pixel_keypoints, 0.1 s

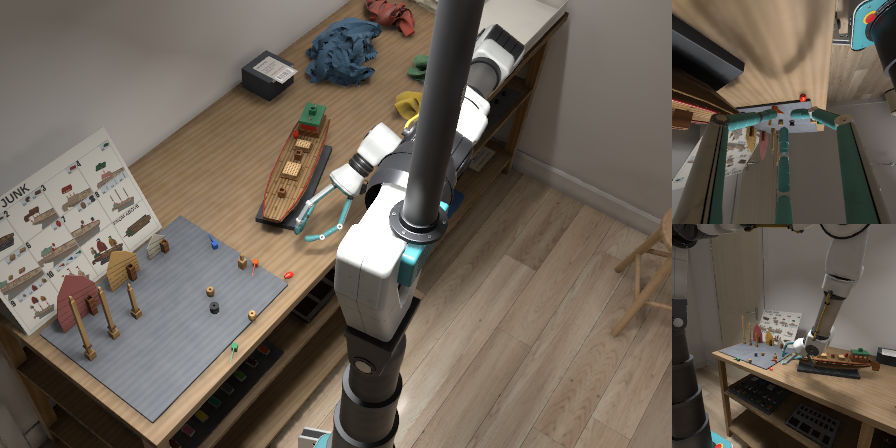R -82 20 1879, -65 74 17, 27 44 -85, 25, tips 0 -19 200, 16 9 199, -16 9 199. Base. Camera 1524, 5 -65 -76

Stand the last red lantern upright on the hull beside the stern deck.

R500497505464542498467553501m500500500 B500500500
